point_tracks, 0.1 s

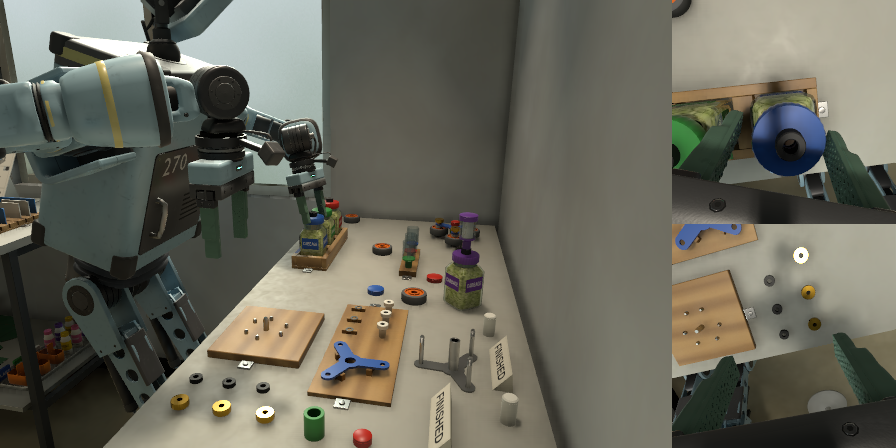R -159 22 728, 0 96 29, -24 28 -93, 80. L -57 -22 1335, 22 97 14, -52 24 -82, 68. Base. Camera 494, 0 -96 -28
0: (221.4, 156.5, 0.693)
1: (240.7, 228.1, 0.774)
2: (210.5, 249.5, 0.681)
10: (303.5, 171.1, 1.318)
11: (304.2, 218.7, 1.299)
12: (322.5, 211.3, 1.371)
base: (0.000, 0.000, 0.000)

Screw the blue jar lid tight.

0: (221.4, 156.6, 0.693)
1: (240.8, 228.1, 0.774)
2: (210.6, 249.6, 0.681)
10: (304.2, 171.6, 1.305)
11: (310.2, 219.7, 1.294)
12: (316.4, 211.0, 1.377)
